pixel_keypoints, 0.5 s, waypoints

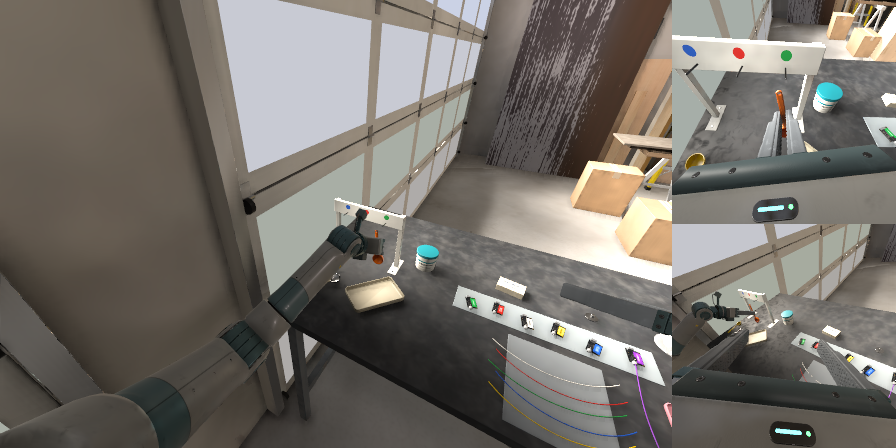R 450 128 465, -23 -10 97, 94 24 25, 128. L 137 75 927, 45 11 89, 88 8 -46, 9. Camera 1488, 0 -85 -53

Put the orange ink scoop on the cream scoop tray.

R864662500730599500791621500 L522538489539546487535552477
